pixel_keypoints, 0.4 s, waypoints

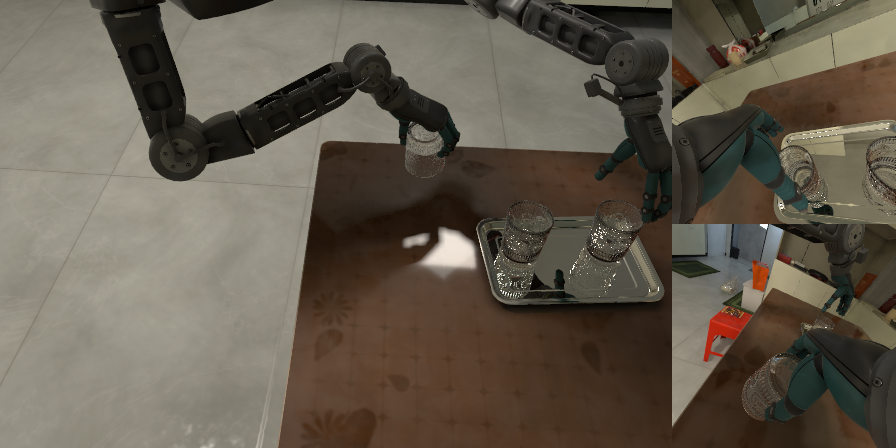R 180 -163 1208, 11 56 82, 97 12 -21, 66, tips 15 2 125, 21 84 125, 3 83 125, -12 77 122. L 499 -51 1054, -12 74 66, -43 -64 64, 96, tips 15 12 123, 21 -105 124, 4 -106 125, -13 -106 121. Base. Camera 1623, 0 -69 -72

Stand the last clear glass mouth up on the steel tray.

R576338429573372449609380439t501529499i499482498m500490498r500500500 L794333521724397491775452490t500501500i500501501r500500500 B500500500
